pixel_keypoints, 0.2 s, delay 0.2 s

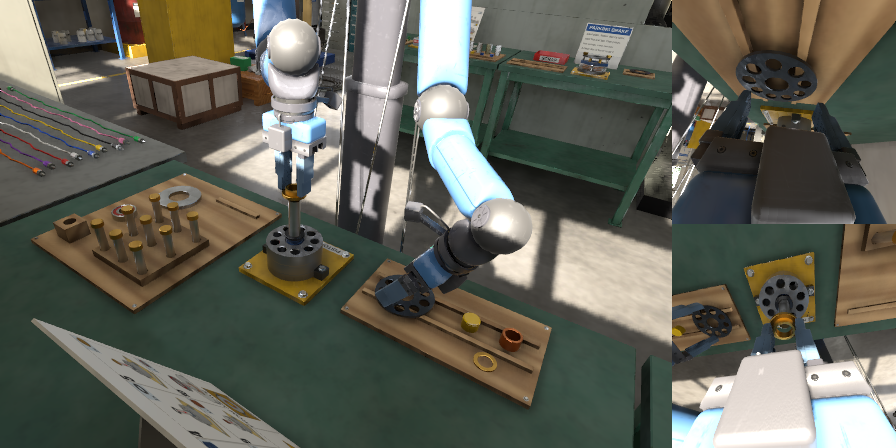R -73 -69 711, -5 83 55, -84 -34 43, 32. L 115 103 711, -47 45 76, -67 38 -64, 89. Base. Camera 516, 5 -83 -55

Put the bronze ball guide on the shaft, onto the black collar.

R457342503468446505449436499 L611547505546610504581567504
